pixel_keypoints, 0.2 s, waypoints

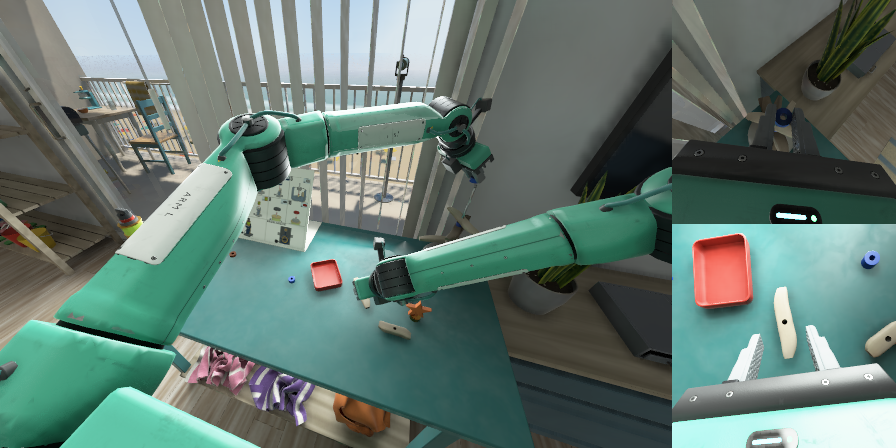R 87 182 634, -16 36 92, 95 -18 24, 52. L 360 -126 579, 67 40 62, 34 57 -75, 19. Base. Head 17 36. Camera 600, -1 -79 -61

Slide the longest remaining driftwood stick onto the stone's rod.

R544587500 L626385512643429523637425498 B500500500
